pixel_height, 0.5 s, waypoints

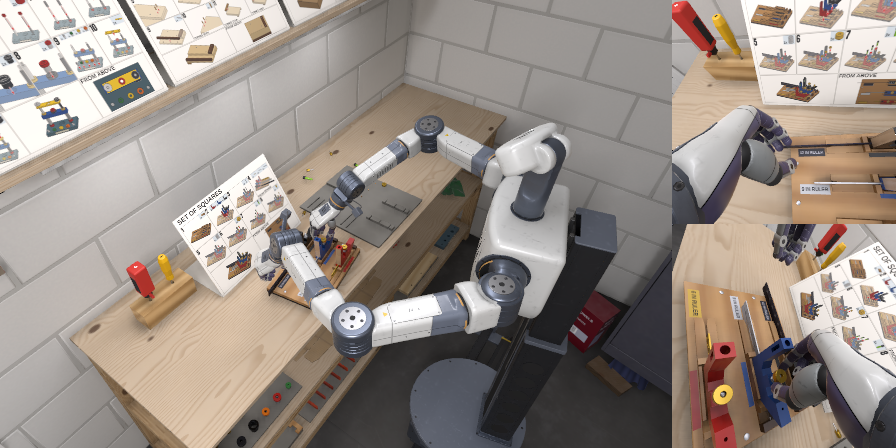R -51 1162 1120, 0 100 0, -93 0 -37, 8, tips 15 30 124, 16 63 125, 7 43 74, -10 40 66, -21 39 60. L -185 1106 950, 27 91 32, 96 -24 -11, 18, tips 15 -31 124, 21 -64 125, 4 -63 125, -12 -64 122, -27 -66 110. Base. Camera 1253, 0 70 72, 100 1 0

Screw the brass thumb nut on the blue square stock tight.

R322238091500598499492t501508498i501494498m500500494r500500494l501501495 L277265148500500500501t500500500i500499500l500500500 B500500500
